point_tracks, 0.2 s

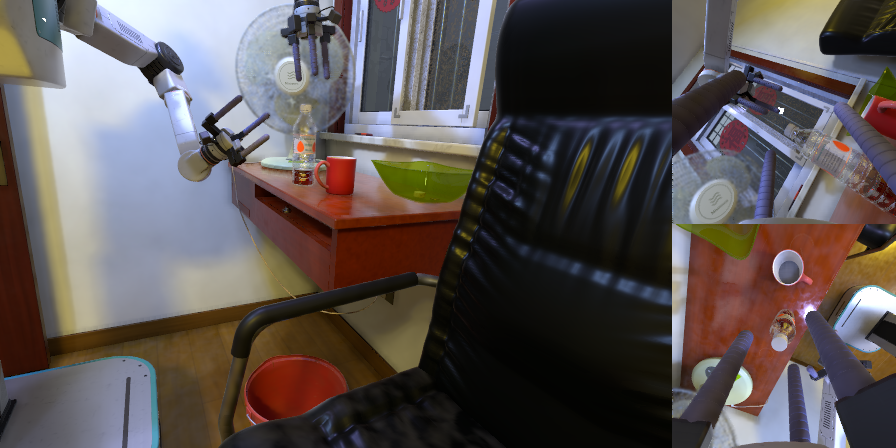R -60 -400 938, 9 97 23, 14 21 -97, 72. L -210 -283 935, 81 -48 -33, 40 87 -29, 116. Camera 947, 6 -96 -26
0: (307.9, 24.2, 0.911)
1: (311.3, 76.8, 0.983)
2: (314.2, 69.9, 0.894)
10: (224.3, 141.9, 0.975)
11: (264.8, 137.2, 0.916)
12: (247.8, 97.2, 0.955)

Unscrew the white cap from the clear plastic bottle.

0: (308.3, 30.8, 0.936)
1: (308.7, 81.3, 1.011)
2: (308.2, 76.5, 0.922)
10: (226.9, 153.2, 0.979)
11: (266.1, 142.7, 0.916)
12: (239.0, 103.8, 0.940)
